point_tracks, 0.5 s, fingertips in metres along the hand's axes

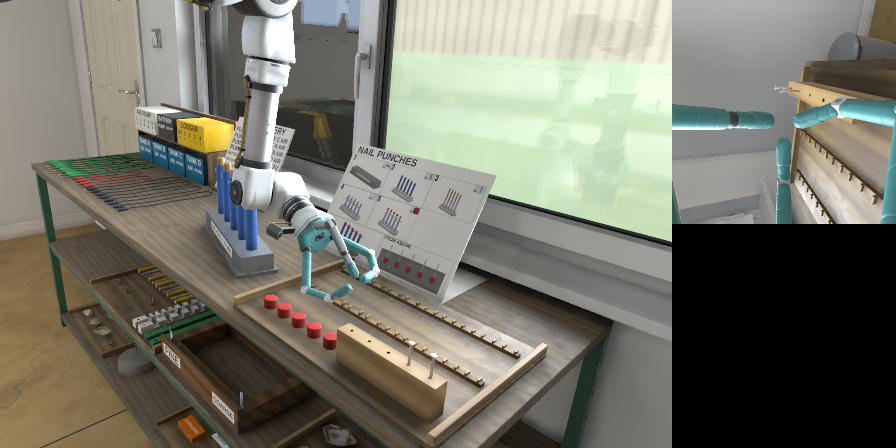R 46 109 787, 53 59 -61, 9 67 73, 22, tips 0 -17 168, 15 9 167, -16 9 167. Base. Camera 509, 4 -94 -34
0: (325.0, 244.5, 0.860)
1: (362.7, 282.8, 0.772)
2: (363.9, 297.8, 0.803)
3 thumb: (0.000, -0.017, 0.168)
4 index: (0.015, 0.009, 0.167)
5 middle: (-0.016, 0.009, 0.167)
base: (0.000, 0.000, 0.000)

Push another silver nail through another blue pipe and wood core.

0: (364.7, 295.1, 0.811)
1: (408.4, 329.9, 0.710)
2: (404.1, 351.9, 0.730)
3 thumb: (0.000, -0.018, 0.167)
4 index: (0.016, 0.009, 0.167)
5 middle: (-0.016, 0.010, 0.167)
